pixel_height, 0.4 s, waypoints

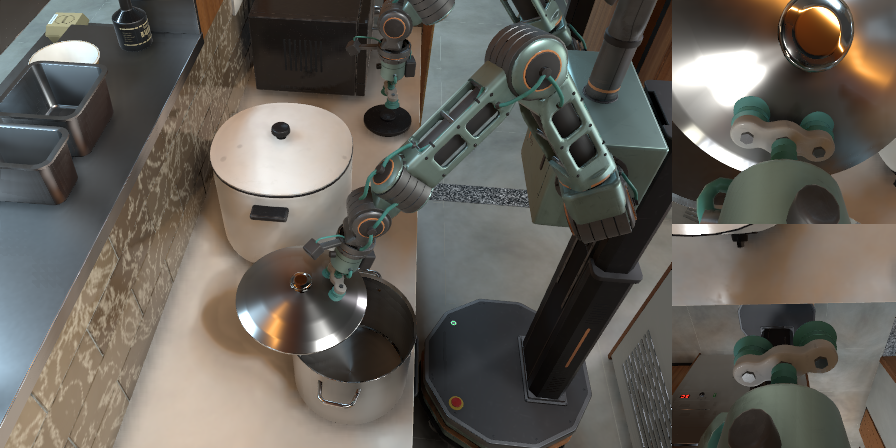R 122 771 1081, 0 100 0, -13 0 99, 40. L -3 877 645, -30 95 -7, -25 0 97, 0. Camera 1123, 0 74 67, 100 0 0

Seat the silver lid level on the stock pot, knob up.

R389097353500500500500 L368294243500499500500
